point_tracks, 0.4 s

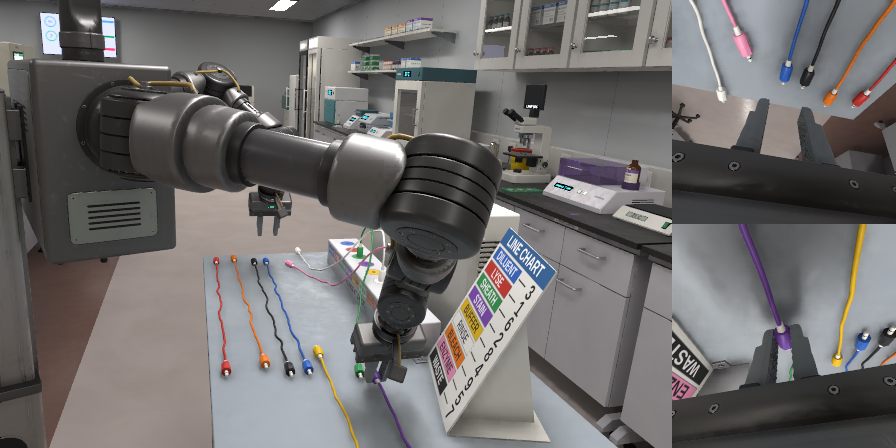R 70 260 932, -15 74 65, -97 2 -25, 15. L -191 19 1499, -15 75 64, -97 1 -24, 32. Base. Camera 519, 5 -97 -25
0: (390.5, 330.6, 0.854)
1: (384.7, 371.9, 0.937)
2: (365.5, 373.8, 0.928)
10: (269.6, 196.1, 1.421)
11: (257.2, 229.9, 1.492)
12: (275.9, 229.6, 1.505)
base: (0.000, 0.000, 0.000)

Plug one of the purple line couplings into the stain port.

0: (376.5, 297.4, 0.866)
1: (360.7, 337.9, 0.951)
2: (350.2, 339.0, 0.943)
10: (269.5, 196.0, 1.421)
11: (257.1, 229.8, 1.492)
12: (275.8, 229.5, 1.505)
